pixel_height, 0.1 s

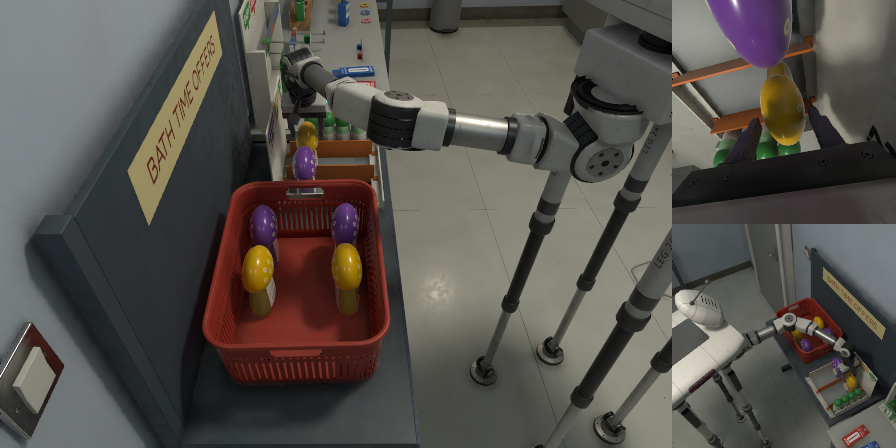R -95 705 1130, 0 96 27, -100 0 1, 65. Base. Camera 839, -2 68 73, 100 2 0

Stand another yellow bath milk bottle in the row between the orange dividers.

R307127169500500500500 B500500500
